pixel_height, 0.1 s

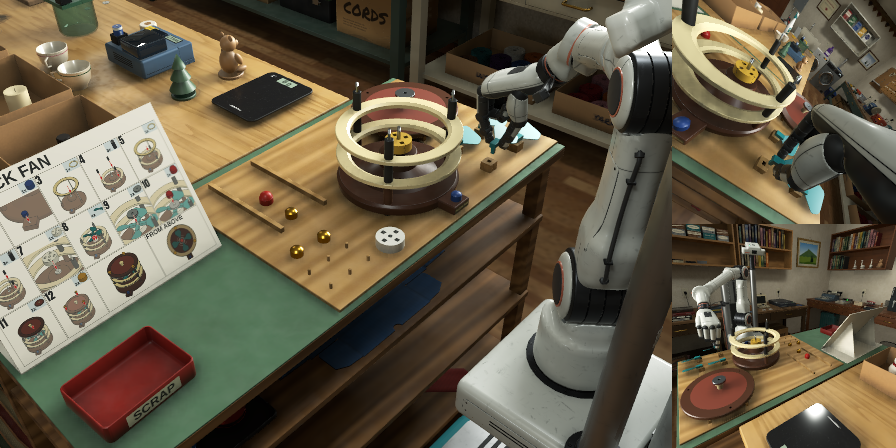R 318 802 1290, -1 100 9, -74 -7 67, 1, tips 19 50 177, 23 82 178, 9 63 95, -14 59 85, -30 57 77. Base. Camera 883, -2 62 78, 100 3 0

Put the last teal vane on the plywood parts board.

R495137081500500500499t501504499i500496499m500500500r500500500l500501499 B500500500
